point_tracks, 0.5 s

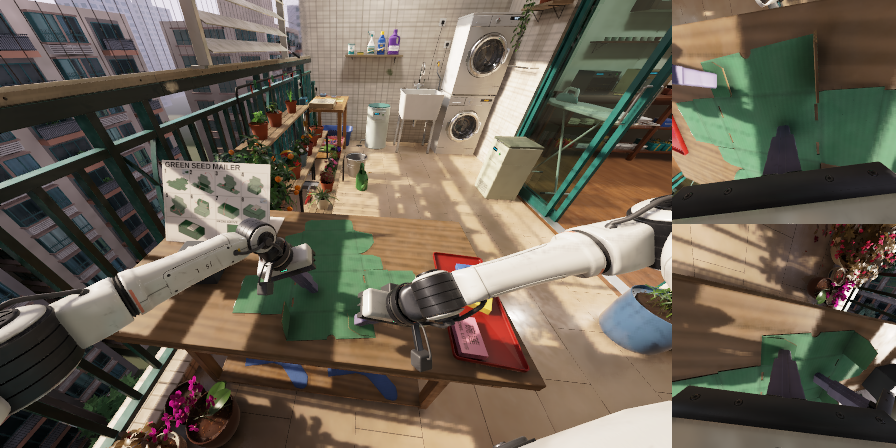R 58 231 542, -36 48 80, -93 -27 -25, 0. L -64 178 628, 36 60 71, -93 31 21, 0. Base. Head -18 38. Camera 1363, 0 -79 -61
0: (386.0, 310.0, 0.446)
1: (362.8, 319.3, 0.545)
2: (355.4, 318.0, 0.539)
10: (290.4, 266.7, 0.542)
11: (308.8, 287.3, 0.630)
12: (315.2, 285.5, 0.626)
base: (0.000, 0.000, 0.000)
head: (-0.314, 0.665)

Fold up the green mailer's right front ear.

0: (396.2, 289.7, 0.408)
1: (390.4, 309.9, 0.504)
2: (369.1, 309.5, 0.500)
10: (291.1, 272.1, 0.552)
11: (308.5, 292.2, 0.639)
12: (314.9, 290.5, 0.635)
head: (-0.312, 0.664)
